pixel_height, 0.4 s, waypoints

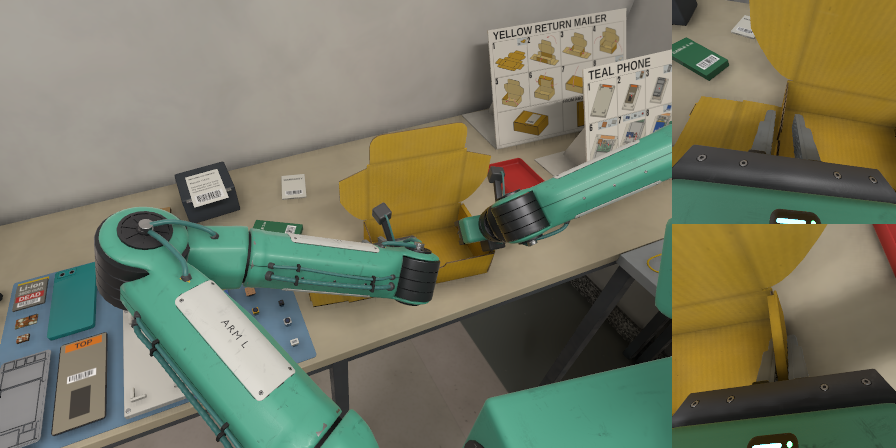R 258 662 632, -13 80 59, 97 0 22, 10. L 54 623 572, -21 55 81, 97 1 25, 22. Base. Camera 687, -2 70 71, 100 3 0

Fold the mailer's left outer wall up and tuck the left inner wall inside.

R467232027502500501497 L364249092478500495491 B500500500
